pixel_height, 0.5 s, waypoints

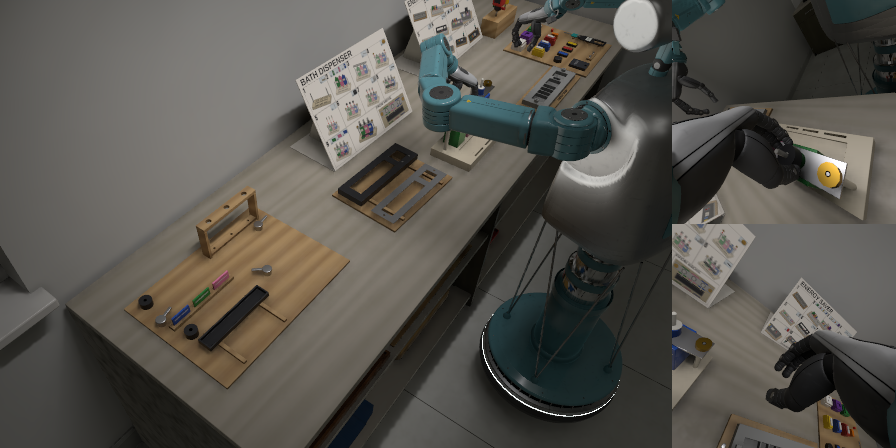R 612 896 1685, 0 100 -1, -65 1 76, 28, tips 15 25 124, 24 68 126, 7 68 125. L 384 974 1456, 0 100 0, -95 0 -30, 28, tips 14 -25 124, 24 -68 125, 5 -69 125. Base. Camera 1139, 0 72 70, 100 -1 0

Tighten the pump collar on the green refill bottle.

R523044243t500500500i500500500m500500500 L460105164499397499506t501503500i500497500m500497500
